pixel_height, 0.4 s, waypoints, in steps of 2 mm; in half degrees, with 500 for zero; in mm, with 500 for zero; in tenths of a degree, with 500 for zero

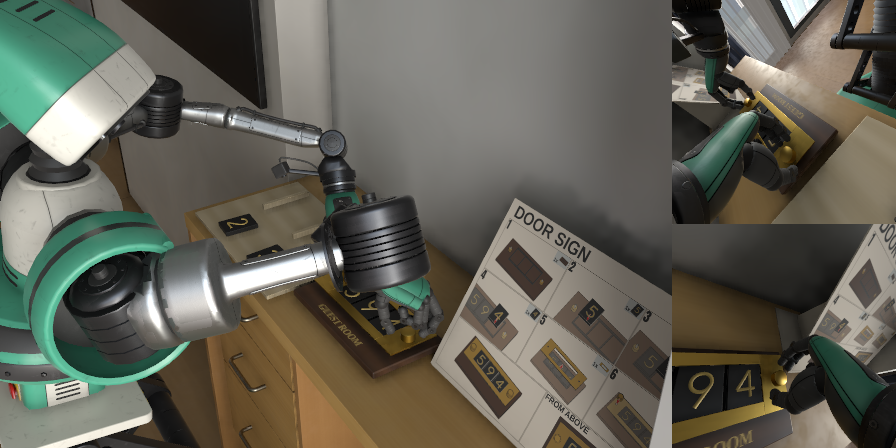R 84 837 1040, 1 100 0, 100 -1 -5, 37, tips 15 21 124, 23 74 125, 6 73 125, -10 41 64, -22 40 57. L -25 842 1223, -2 100 2, -21 -2 98, 38, tips 15 -20 124, 24 -73 125, 6 -73 125, -10 -41 64, -21 -39 57. Base. Camera 1701, -2 52 85, 100 4 0

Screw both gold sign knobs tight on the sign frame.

R406326432500426500501t500500500i500501500m500500500r500500502l500500502 L339266430501416498501t500500500i500500500m500500500r500500502l500500502 B500500500
